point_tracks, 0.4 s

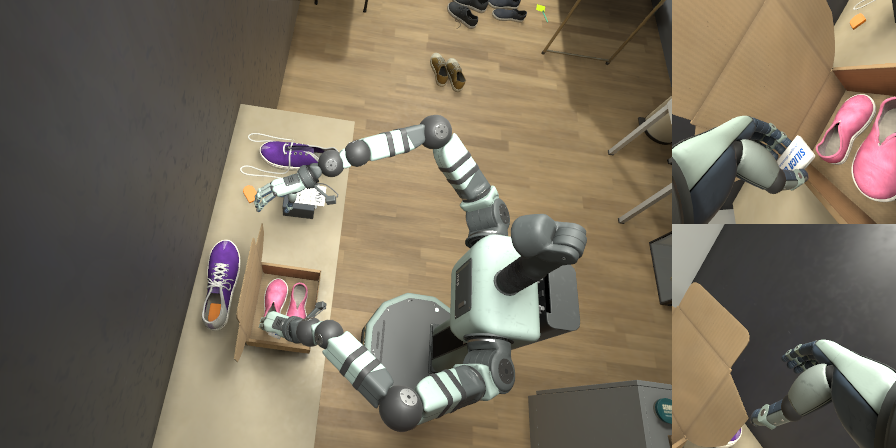R -170 -42 1213, -47 65 60, -82 -7 -57, 72, tips 12 -3 104, 18 81 105, 3 81 106, -10 82 102. L -164 287 1268, -10 40 91, 92 38 -7, 33, tips 13 -15 104, 18 -61 105, 3 -61 105, -11 -60 102. Base. Camera 2364, 9 -40 -91
0: (290.5, 176.2, 1.142)
1: (287.2, 209.2, 1.240)
2: (256.7, 206.1, 1.187)
3: (0.012, -0.003, 0.104)
4: (0.018, 0.081, 0.105)
5: (0.003, 0.081, 0.106)
6: (-0.010, 0.082, 0.102)
10: (276.1, 315.2, 1.159)
11: (285.7, 327.8, 1.266)
12: (268.6, 320.4, 1.270)
13: (0.013, -0.015, 0.104)
14: (0.018, -0.061, 0.105)
15: (0.003, -0.061, 0.105)
16: (-0.011, -0.060, 0.102)
base: (0.000, 0.000, 0.000)

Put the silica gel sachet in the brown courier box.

0: (290.6, 175.7, 1.143)
1: (287.3, 208.7, 1.240)
2: (256.7, 205.5, 1.188)
3: (0.012, -0.002, 0.104)
4: (0.018, 0.082, 0.105)
10: (282.5, 285.5, 1.193)
11: (289.7, 297.6, 1.303)
12: (276.6, 295.5, 1.302)
13: (0.013, -0.024, 0.102)
14: (0.018, -0.056, 0.104)
15: (0.003, -0.058, 0.105)
